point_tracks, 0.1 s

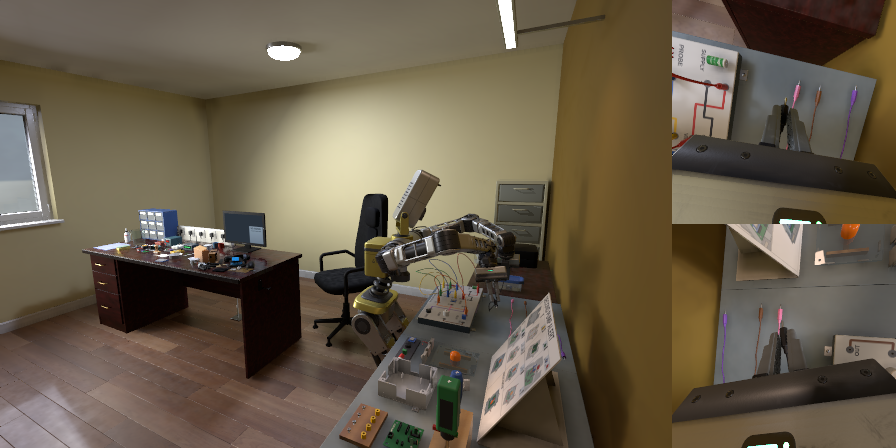R 609 287 1312, 0 92 -40, -96 11 24, 11. L 801 249 1618, 21 86 46, 86 6 -50, 11. Base. Camera 671, -2 -99 -17
0: (488.2, 267.6, 1.360)
1: (498.2, 297.7, 1.309)
2: (489.6, 298.2, 1.316)
10: (504.9, 254.8, 1.563)
11: (508.0, 276.1, 1.610)
12: (500.8, 275.2, 1.626)
base: (0.000, 0.000, 0.000)

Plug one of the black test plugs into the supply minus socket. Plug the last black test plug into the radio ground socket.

0: (482.9, 260.1, 1.391)
1: (491.6, 289.7, 1.365)
2: (486.3, 290.3, 1.369)
10: (500.3, 246.6, 1.591)
11: (501.7, 270.5, 1.620)
12: (497.1, 270.0, 1.629)
